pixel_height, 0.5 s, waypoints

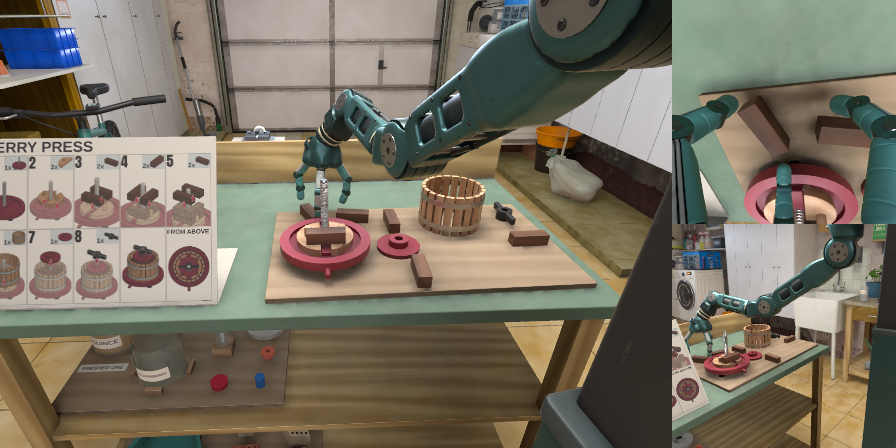R -39 402 873, -7 100 -4, 83 4 -55, 103, tips 0 -60 153, 52 30 152, -52 30 153. Base. Camera 458, 0 47 88, 100 0 0

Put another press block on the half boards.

R320209032500500500485t500506500i490495500m507497500 B500500500
